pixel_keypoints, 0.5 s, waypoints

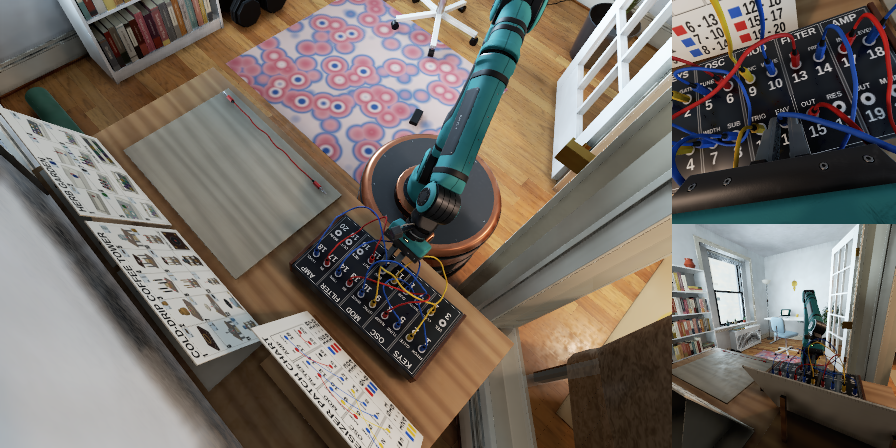R 136 110 1096, -49 71 51, -68 -67 29, 12. Base. Camera 1113, 6 -44 -89

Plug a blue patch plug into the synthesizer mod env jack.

R574517510552566513546559510 B500500500
